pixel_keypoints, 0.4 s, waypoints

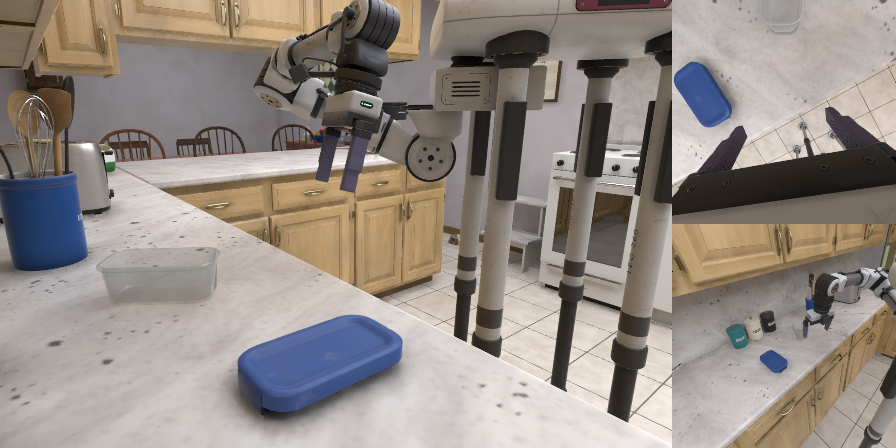R -1 -68 642, -23 96 14, -32 -21 92, 110. Camera 266, -1 -97 -25

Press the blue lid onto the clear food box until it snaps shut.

R547384315548545286486506300
